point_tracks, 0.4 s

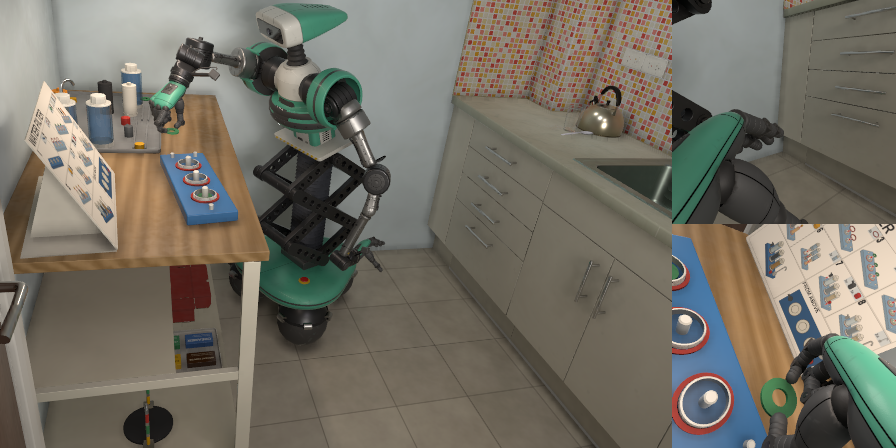R -473 -262 1587, -12 87 47, -44 38 -81, 19, tips 17 23 106, 17 70 108, 6 45 64, -10 42 58, -21 41 52. L 174 125 2166, 72 44 54, -9 83 -55, 96, tips 15 12 123, 21 -106 124, 4 -106 125, -13 -107 122, -28 -104 102. Base. Camera 1532, 12 -88 -47
0: (168.5, 89.6, 1.531)
1: (173.9, 129.4, 1.603)
2: (164.4, 132.7, 1.571)
3: (0.017, 0.023, 0.106)
4: (0.017, 0.070, 0.108)
5: (0.006, 0.045, 0.064)
6: (-0.010, 0.042, 0.058)
7: (-0.021, 0.041, 0.052)
10: (358.3, 242.2, 2.101)
11: (378.9, 268.1, 2.134)
12: (380.4, 242.4, 2.198)
13: (0.015, 0.012, 0.123)
14: (0.021, -0.106, 0.124)
15: (0.004, -0.106, 0.125)
16: (-0.013, -0.107, 0.122)
17: (-0.028, -0.104, 0.102)
base: (0.000, 0.000, 0.000)

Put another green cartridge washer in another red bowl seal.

0: (170.8, 101.8, 1.538)
1: (174.3, 141.7, 1.604)
2: (168.5, 143.9, 1.584)
3: (0.017, 0.026, 0.105)
4: (0.018, 0.066, 0.106)
5: (0.006, 0.045, 0.065)
6: (-0.010, 0.042, 0.057)
7: (-0.021, 0.040, 0.053)
10: (358.2, 242.1, 2.101)
11: (378.9, 268.0, 2.134)
12: (380.3, 242.3, 2.197)
